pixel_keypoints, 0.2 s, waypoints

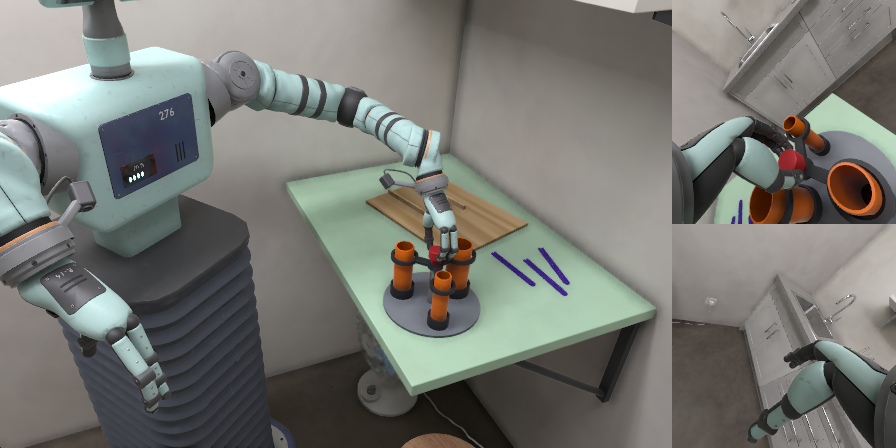R -197 134 470, 1 84 54, 84 29 -47, 81, tips 13 -10 103, 18 89 104, 3 90 105. L 197 53 1004, 0 84 54, -46 -48 75, 24, tips 13 -21 104, 20 -57 105, 5 -58 105. Base. Camera 721, -1 -84 -54

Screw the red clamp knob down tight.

R251561499 L606458501598532496601545504t501488497i499506499m500508497 B500500500
